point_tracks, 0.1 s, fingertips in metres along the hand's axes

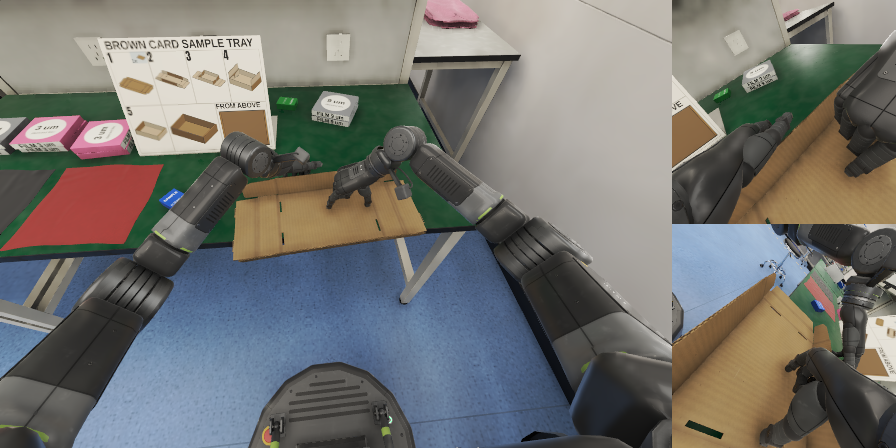R 31 -52 667, -4 47 88, -99 7 -8, 61, tips 15 -6 124, 15 97 126, 6 44 73, -10 40 65, -21 39 59. L -93 -98 683, 23 60 76, -19 80 -57, 0, tips 64 -96 80, 23 -81 105, 5 -80 111, -13 -78 105, -32 -68 91. Base. Head -6 46. Camera 529, 2 -58 -82
0: (350.9, 174.6, 0.561)
1: (361.8, 202.5, 0.670)
2: (331.5, 204.3, 0.663)
3 thumb: (0.015, -0.006, 0.124)
4 index: (0.015, 0.097, 0.126)
5 middle: (0.006, 0.044, 0.073)
6 ring: (-0.010, 0.040, 0.065)
7 little: (-0.021, 0.039, 0.059)
10: (284.2, 150.9, 0.591)
11: (300.2, 189.7, 0.677)
12: (302.1, 184.4, 0.688)
13 thumb: (0.064, -0.096, 0.080)
14 index: (0.023, -0.081, 0.105)
15 middle: (0.005, -0.080, 0.111)
16 ring: (-0.013, -0.078, 0.105)
17 little: (-0.032, -0.068, 0.091)
base: (0.000, 0.000, 0.000)
head: (-0.101, 0.800)

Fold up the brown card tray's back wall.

0: (352.1, 179.5, 0.574)
1: (362.1, 206.5, 0.683)
2: (332.7, 208.2, 0.676)
3 thumb: (0.015, -0.004, 0.125)
4 index: (0.015, 0.098, 0.125)
10: (283.1, 150.9, 0.605)
11: (298.8, 188.9, 0.691)
12: (300.7, 183.7, 0.703)
13 thumb: (0.065, -0.096, 0.079)
15 middle: (0.005, -0.084, 0.111)
head: (-0.104, 0.800)
